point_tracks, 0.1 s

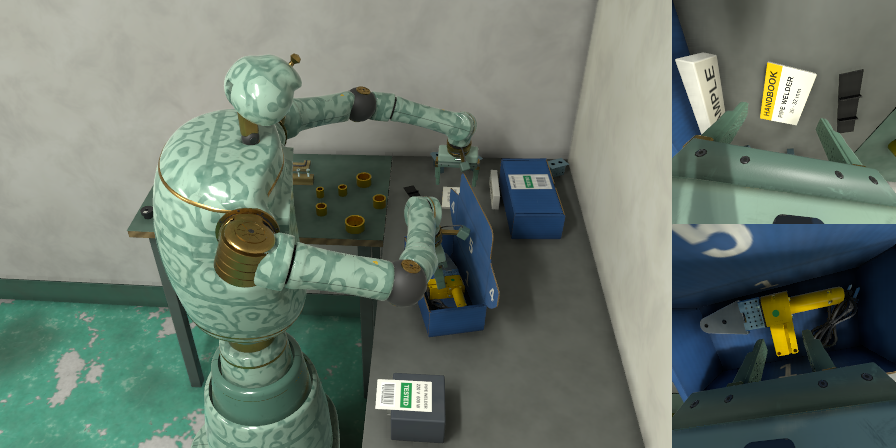R 255 130 1690, 26 74 61, 12 61 -79, 51. L 358 -128 2014, 7 68 73, -99 -7 16, 96. Base. Camera 1222, -5 -79 -61
0: (428.5, 240.1, 1.616)
1: (433.5, 265.8, 1.718)
2: (440.4, 284.5, 1.662)
10: (457.5, 149.4, 1.927)
11: (435.4, 178.9, 2.023)
12: (474.7, 181.2, 2.005)
base: (0.000, 0.000, 0.000)

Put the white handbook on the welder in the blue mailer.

0: (429.7, 230.3, 1.581)
1: (434.4, 255.8, 1.685)
2: (443.1, 274.7, 1.631)
10: (457.1, 161.5, 1.951)
11: (435.3, 190.1, 2.048)
12: (474.2, 192.4, 2.030)
